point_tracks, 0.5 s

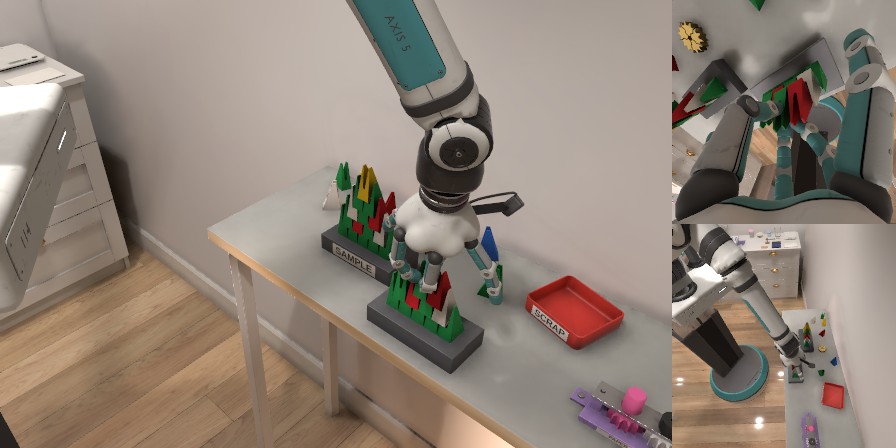R 126 68 815, -2 67 74, -68 53 -50, 14, tips 0 -16 146, 94 -31 143, 8 13 146, -9 12 147, -94 -31 143. Base. Camera 652, -2 -82 -58
0: (438.5, 212.5, 0.727)
1: (432.9, 264.5, 0.824)
2: (418.0, 278.6, 0.807)
3: (0.000, -0.016, 0.146)
4: (0.094, -0.031, 0.143)
5: (0.008, 0.013, 0.146)
6: (-0.009, 0.012, 0.147)
7: (-0.094, -0.031, 0.143)
base: (0.000, 0.000, 0.000)

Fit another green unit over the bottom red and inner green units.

0: (438.3, 213.5, 0.728)
1: (435.5, 262.7, 0.828)
2: (414.9, 282.1, 0.804)
3: (0.000, -0.024, 0.146)
4: (0.099, -0.032, 0.139)
5: (0.014, 0.019, 0.146)
6: (-0.014, 0.019, 0.147)
7: (-0.100, -0.032, 0.139)
